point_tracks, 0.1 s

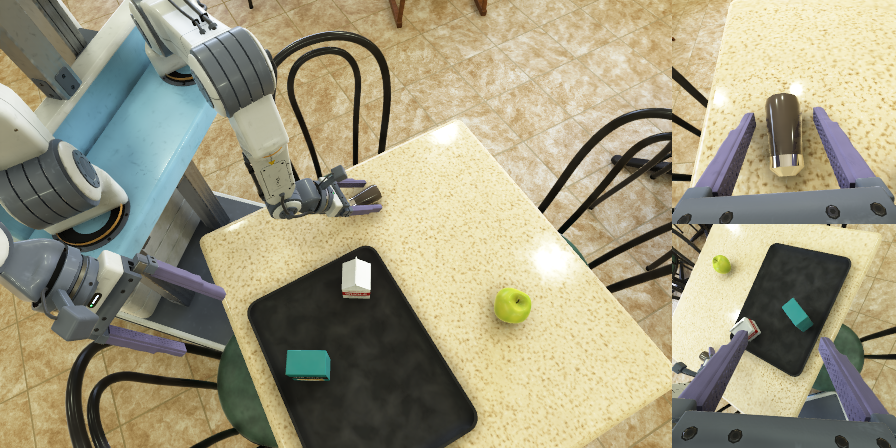R -181 124 521, 64 41 65, -58 81 6, 80. L 75 -66 941, 74 -7 67, 45 79 -42, 65. Camera 1569, -6 -45 -89
0: (99.7, 291.0, 0.443)
1: (216.2, 288.2, 0.518)
2: (172.6, 349.9, 0.524)
10: (328.7, 196.0, 0.861)
11: (376.3, 208.9, 0.923)
12: (358.7, 181.3, 0.959)

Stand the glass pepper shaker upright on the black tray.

0: (99.6, 290.9, 0.443)
1: (216.2, 288.1, 0.518)
2: (172.5, 349.8, 0.524)
10: (329.3, 196.2, 0.864)
11: (375.9, 207.8, 0.928)
12: (360.0, 182.9, 0.960)
